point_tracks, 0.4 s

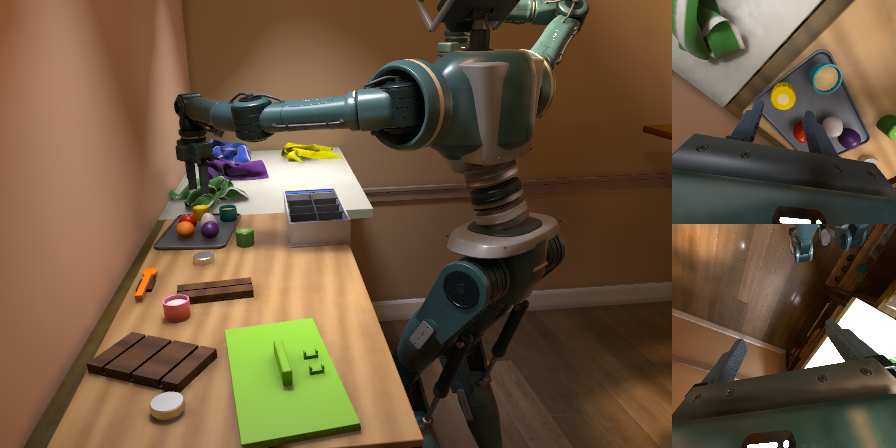R 339 -396 1685, 2 95 32, -72 24 -65, 110. L -357 -96 1528, 3 95 32, 64 23 -73, 55. Base. Camera 1332, -2 -95 -32
0: (455.2, 41.3, 1.647)
1: (466.5, 83.2, 1.728)
2: (439.5, 87.0, 1.643)
10: (192.9, 140.4, 1.489)
11: (204.7, 188.9, 1.500)
12: (191.0, 183.5, 1.555)
base: (0.000, 0.000, 0.000)

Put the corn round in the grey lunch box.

0: (455.2, 41.3, 1.647)
1: (466.6, 83.2, 1.728)
2: (439.6, 87.0, 1.643)
10: (193.2, 141.8, 1.491)
11: (205.0, 190.2, 1.502)
12: (191.1, 184.9, 1.557)
